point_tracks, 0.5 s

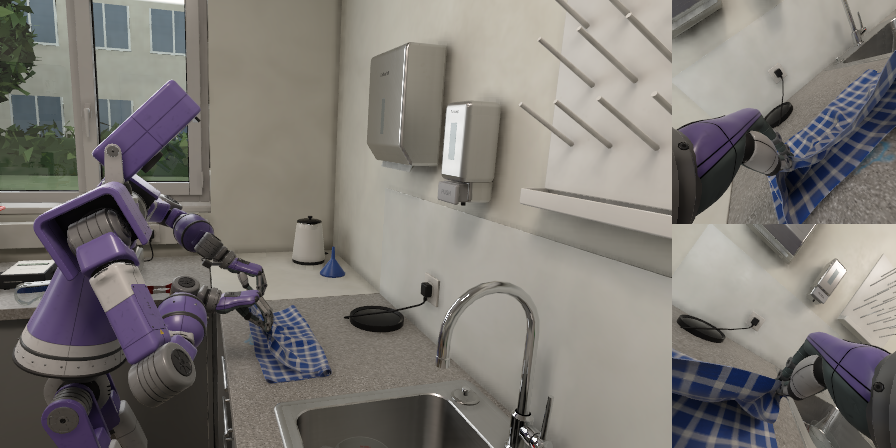R -179 260 1205, 58 78 22, 80 -59 -3, 0, tips 13 42 125, 22 49 125, 3 48 126, -12 47 121. L -251 233 1488, 25 95 19, -97 25 2, 0, tips 15 -45 124, 22 -52 126, 2 -47 124, -13 -47 122. Camera 1524, 4 -98 -19
0: (236.5, 288.5, 1.178)
1: (262.7, 325.5, 1.205)
2: (268.9, 321.0, 1.204)
3: (0.013, 0.042, 0.125)
4: (0.022, 0.049, 0.125)
5: (0.003, 0.048, 0.126)
6: (-0.012, 0.047, 0.121)
10: (245.8, 260.6, 1.465)
11: (253.4, 296.5, 1.488)
12: (259.4, 295.0, 1.488)
13: (0.015, -0.045, 0.124)
14: (0.022, -0.052, 0.126)
15: (0.002, -0.047, 0.124)
16: (-0.013, -0.047, 0.122)

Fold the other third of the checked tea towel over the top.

0: (236.0, 290.5, 1.176)
1: (261.6, 327.9, 1.203)
2: (268.0, 323.3, 1.202)
3: (0.019, 0.075, 0.109)
4: (0.018, 0.030, 0.116)
5: (0.005, 0.037, 0.120)
10: (245.2, 261.6, 1.463)
11: (252.6, 297.6, 1.486)
12: (258.7, 296.1, 1.485)
13: (0.020, -0.076, 0.106)
14: (0.018, -0.028, 0.114)
15: (0.005, -0.039, 0.120)
16: (-0.013, -0.048, 0.122)
